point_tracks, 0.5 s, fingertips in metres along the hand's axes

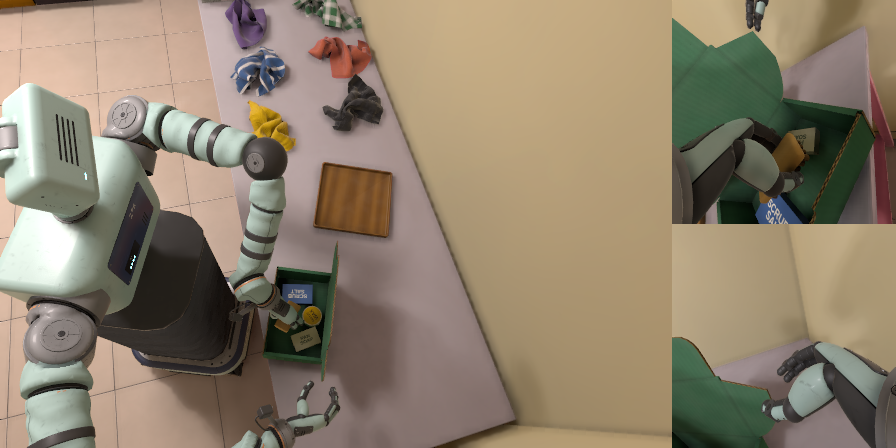R -33 367 908, 20 -54 82, 95 31 -3, 36, tips 13 15 104, 18 64 105, 3 64 105. L -133 255 1081, -10 41 91, -91 -41 9, 25, tips 13 -20 104, 18 -57 105, 3 -58 105. Base. Camera 1180, 10 -41 -91
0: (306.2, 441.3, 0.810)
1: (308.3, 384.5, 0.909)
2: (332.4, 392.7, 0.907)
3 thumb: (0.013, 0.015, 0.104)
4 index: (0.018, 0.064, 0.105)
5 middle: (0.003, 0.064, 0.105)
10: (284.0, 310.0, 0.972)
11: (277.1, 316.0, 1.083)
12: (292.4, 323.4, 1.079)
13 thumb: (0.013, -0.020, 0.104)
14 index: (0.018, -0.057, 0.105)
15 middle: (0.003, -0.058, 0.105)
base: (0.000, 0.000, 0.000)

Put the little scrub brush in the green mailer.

0: (306.4, 441.1, 0.810)
1: (308.4, 384.2, 0.909)
2: (332.7, 392.5, 0.907)
5 middle: (0.003, 0.065, 0.105)
10: (284.8, 315.1, 1.029)
11: (280.4, 321.5, 1.139)
12: (290.2, 326.2, 1.137)
13 thumb: (0.015, -0.045, 0.096)
14 index: (0.017, -0.041, 0.100)
15 middle: (0.004, -0.049, 0.102)
